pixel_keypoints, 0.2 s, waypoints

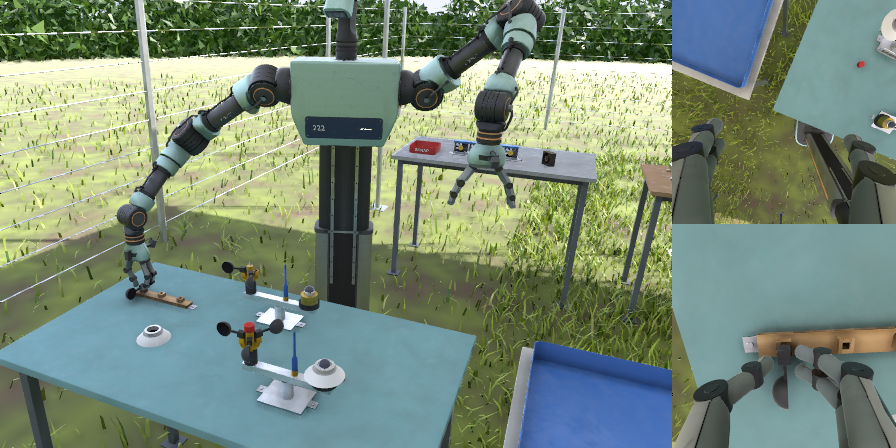R -641 195 1779, -2 93 36, 92 16 -36, 22, tips 0 -20 146, 12 20 146, -12 19 147. L 367 -60 1366, -2 93 36, -100 -4 5, 126, tips 0 75 145, 12 -74 147, -12 -74 147. Base. Camera 885, 2 -93 -36

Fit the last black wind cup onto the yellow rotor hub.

R301540501301588500309591502t500506500i500496500m500496500 B500500500
